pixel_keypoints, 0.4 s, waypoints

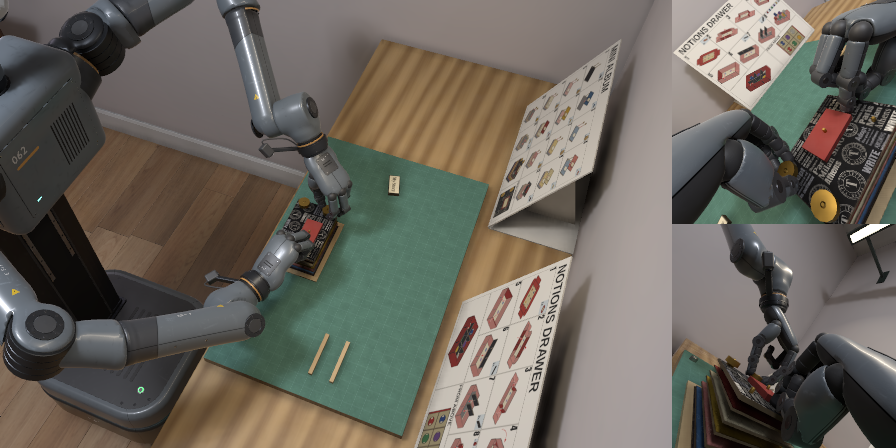R -70 40 1348, 54 -14 83, 40 -83 -40, 0, tips 23 44 80, 23 37 118, 6 44 75, -13 41 66. L -19 -35 1402, 0 59 81, -68 -60 43, 13, tips 18 -34 123, 25 -65 124, 6 -62 123, -13 -40 62. Base. Camera 1205, 0 -59 -81

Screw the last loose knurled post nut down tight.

R430541504463533504468518502t500500500i501507504m500500500r500500500 L491419500489468498493478501t504463481i498521492m500517492r500499496 B500500500
